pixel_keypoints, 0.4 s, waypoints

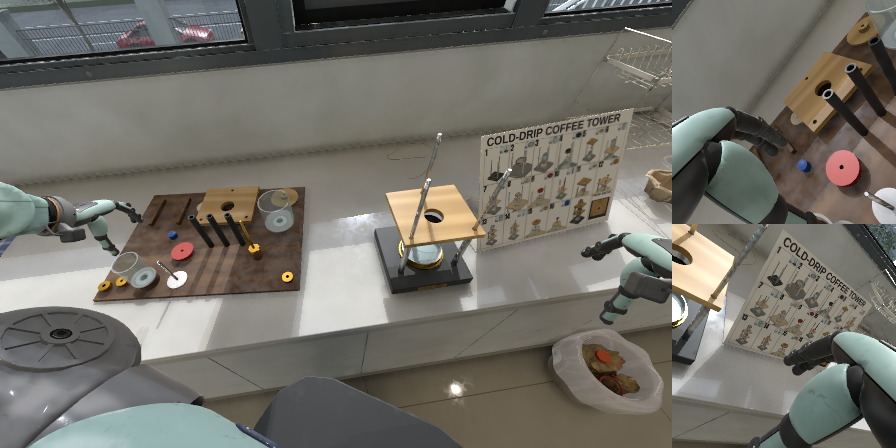R 355 78 347, 4 64 77, 38 -72 58, 81, tips 13 -10 103, 18 89 104, 3 90 105. L -442 21 543, 5 64 77, -5 77 -63, 72, tips 12 3 104, 18 -81 105, 4 -81 105. Base. Head 22 45. Camera 1384, -4 -64 -77

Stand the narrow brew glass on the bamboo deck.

R850501500t500500500i500500500 L231489555272568549281518542t500500500m500500500 B500500500
